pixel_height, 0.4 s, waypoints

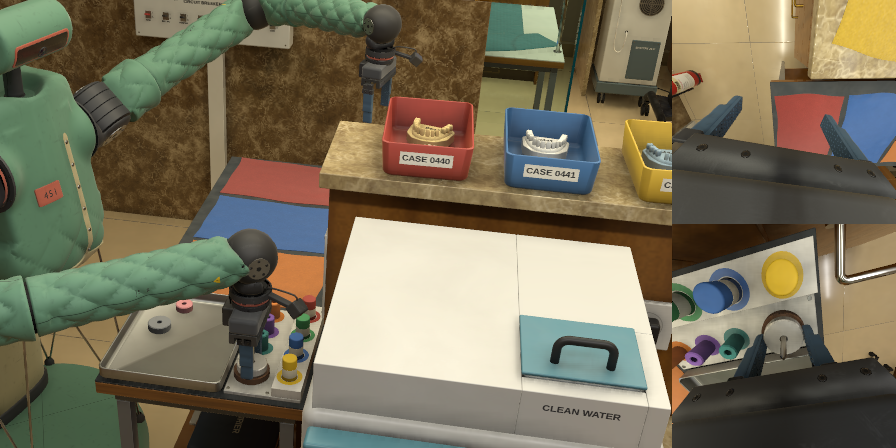R -105 961 1227, 0 100 0, -16 0 -99, 51. L 131 815 2022, 0 100 0, -39 0 -92, 110. Base. Camera 998, 2 49 87, 100 -4 0

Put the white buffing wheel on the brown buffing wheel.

R251362033500500500513 L376108183500500500500 B500500500
